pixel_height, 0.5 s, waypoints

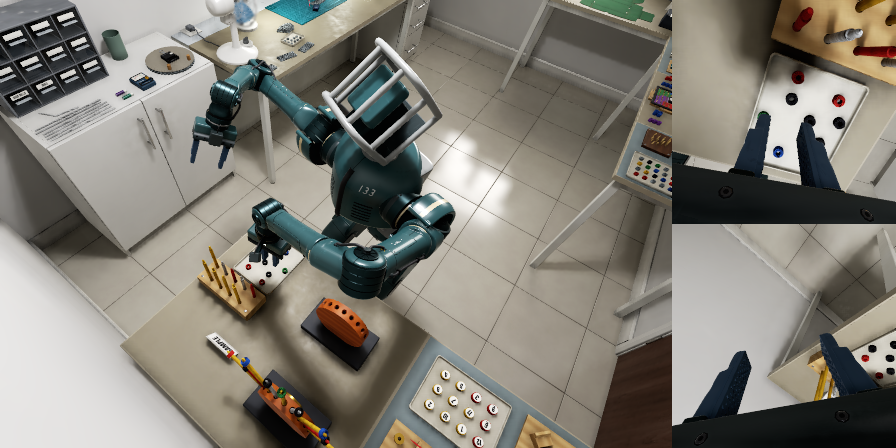R -326 789 774, -35 88 -30, 89 42 18, 67. L -127 923 530, -4 100 -3, -86 -2 51, 27. Base. Camera 1036, 5 81 58, 100 -7 0

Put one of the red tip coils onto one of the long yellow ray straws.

R205153239514492491500 L261271060495508499500 B500500500
